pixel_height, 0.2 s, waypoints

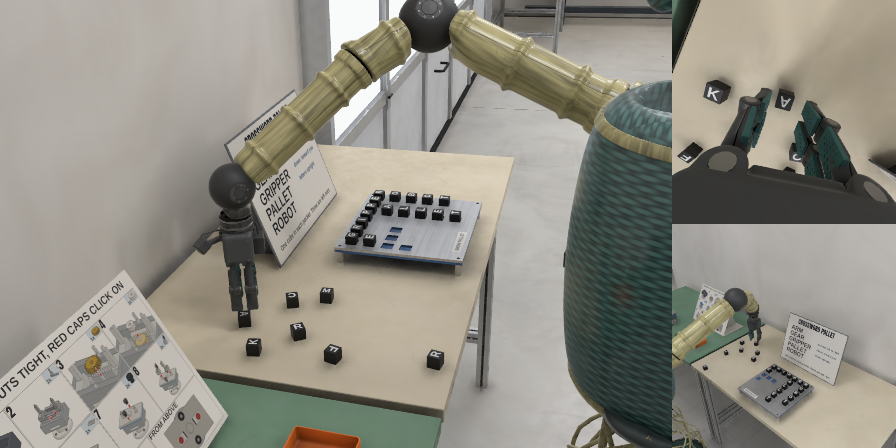R -213 765 1281, 0 100 -1, -10 1 99, 42. Base. Camera 833, -2 43 90, 100 4 0

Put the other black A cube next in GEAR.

R243299056501499501500 B500500500
